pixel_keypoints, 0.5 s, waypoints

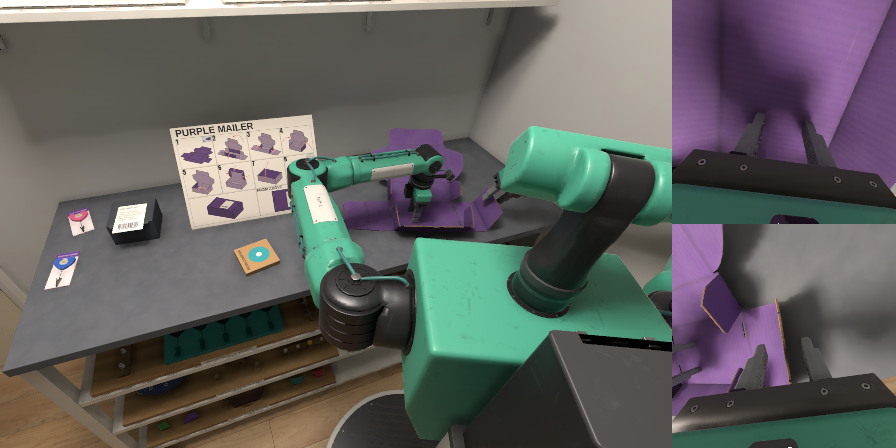R 510 -81 1123, -32 46 83, 95 22 24, 44. L 256 -33 1142, -5 74 67, 5 68 -73, 48. Base. Camera 747, 4 -74 -67

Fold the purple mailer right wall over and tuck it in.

R677441517647469519654472511 L583446508578501505574478510 B500500500
